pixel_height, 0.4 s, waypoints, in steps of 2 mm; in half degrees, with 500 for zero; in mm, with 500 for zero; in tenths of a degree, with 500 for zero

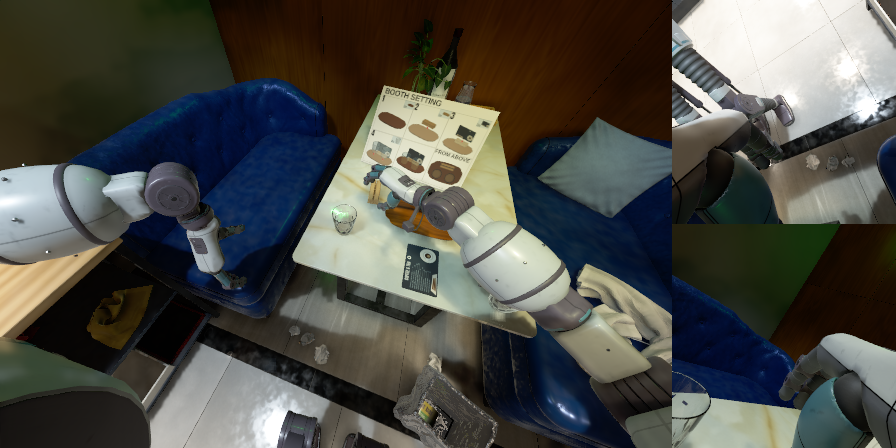R 129 517 527, -32 83 46, -43 -56 71, 68, tips 21 14 153, 30 102 155, 6 102 155. L -271 543 315, 25 85 46, 0 -48 88, 119, tips 21 14 152, 30 -130 154, 6 -130 154. Base. Camera 1349, 0 79 61, 100 0 0

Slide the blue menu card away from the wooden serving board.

R372188407504466464499t500499500i500499500m500500500 L289269390500496493500t500500500m500500500 B500500500
